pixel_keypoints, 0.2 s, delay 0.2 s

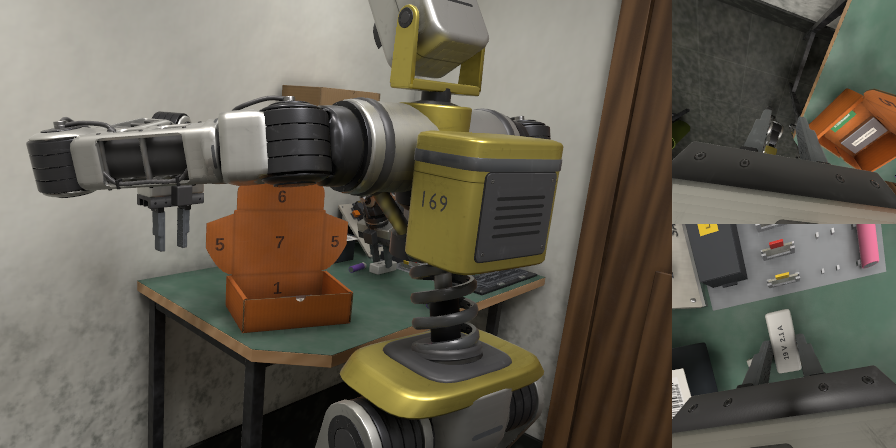R 130 103 1559, 15 88 45, 72 22 -66, 34. L -307 35 1042, -6 97 22, 67 -12 74, 36. Base. Camera 1257, 8 -97 -21

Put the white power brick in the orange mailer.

R543460481541516481555521485 L336431500 B500500500
